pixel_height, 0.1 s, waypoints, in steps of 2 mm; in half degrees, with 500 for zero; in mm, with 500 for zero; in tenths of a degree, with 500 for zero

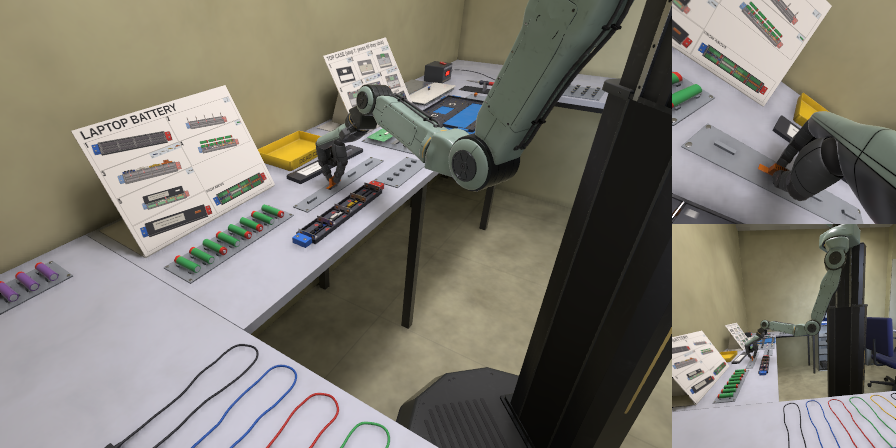R -17 535 1093, 1 100 0, -74 0 67, 0, tips 20 44 148, 23 66 150, 8 52 86, -14 48 76. Base. Camera 1334, -1 54 84, 100 2 0

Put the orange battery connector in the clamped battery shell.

R336170408499499501501t502514496i502487495m500500494r500501496 B500500500
